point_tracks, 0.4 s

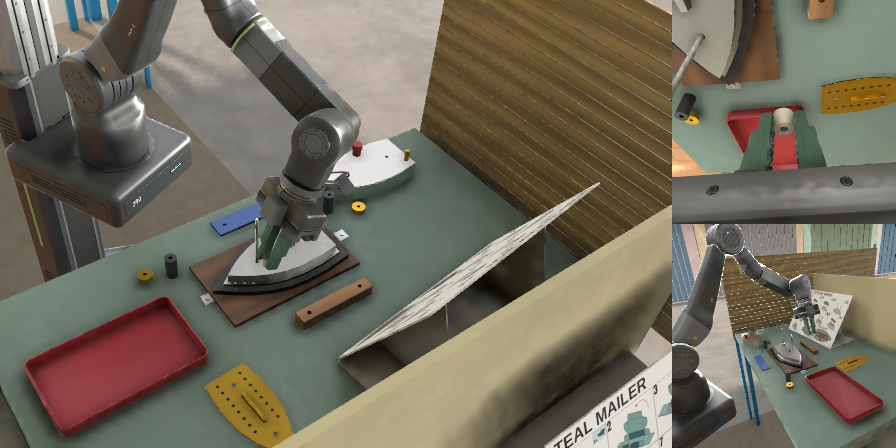R -108 53 1207, -39 80 45, 60 60 -54, 17. Base. Camera 1036, 7 -71 -70
0: (295.5, 194.7, 1.153)
1: (261.4, 249.0, 1.217)
2: (274.0, 263.3, 1.197)
base: (0.000, 0.000, 0.000)

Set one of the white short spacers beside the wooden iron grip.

0: (299.4, 256.8, 1.183)
1: (269.1, 310.4, 1.242)
2: (275.9, 318.4, 1.231)
